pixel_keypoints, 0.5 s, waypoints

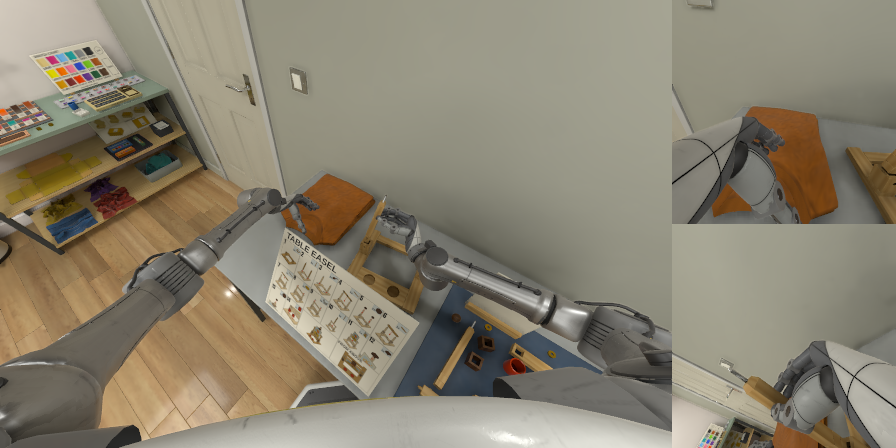R 149 -27 784, -85 -42 31, 52 -59 62, 15, tips 16 34 134, 25 64 135, 7 65 135, -11 63 131. L -96 -22 922, 58 64 50, -24 72 -65, 104, tips 9 10 133, 25 -112 135, 7 -113 135, -11 -113 131. Base. Camera 824, 0 -62 -79

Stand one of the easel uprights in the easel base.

R581513501544491507547485496t498521493i498488496m500492497r500497499 B500500500
